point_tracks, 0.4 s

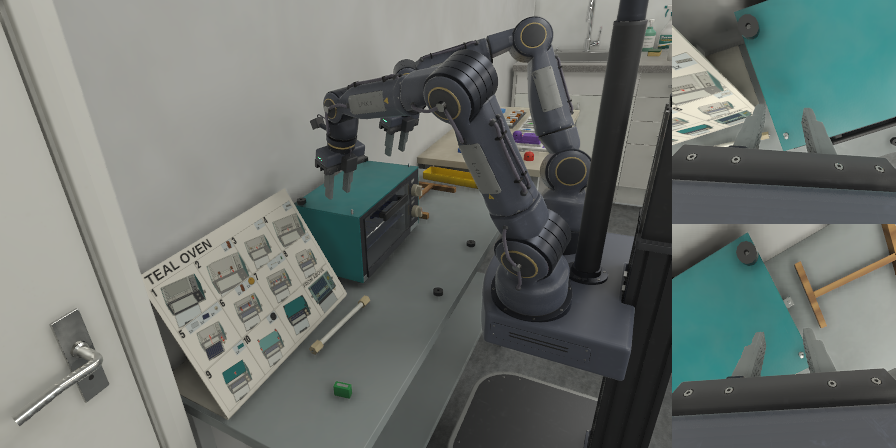R 174 -221 1384, -5 77 63, 81 -34 48, 42. L 5 -83 1142, -5 77 63, 81 -34 48, 42. Base. Camera 667, -9 -89 -45
0: (399.9, 110.5, 1.308)
1: (386.1, 150.9, 1.369)
2: (402.0, 145.3, 1.399)
10: (340.0, 145.8, 1.066)
11: (347.0, 185.2, 1.157)
12: (326.6, 192.9, 1.128)
base: (0.000, 0.000, 0.000)

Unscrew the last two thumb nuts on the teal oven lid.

0: (373.3, 111.7, 1.352)
1: (359.3, 148.8, 1.421)
2: (376.3, 144.1, 1.447)
10: (306.9, 147.5, 1.102)
11: (315.9, 183.9, 1.197)
12: (294.2, 190.4, 1.172)
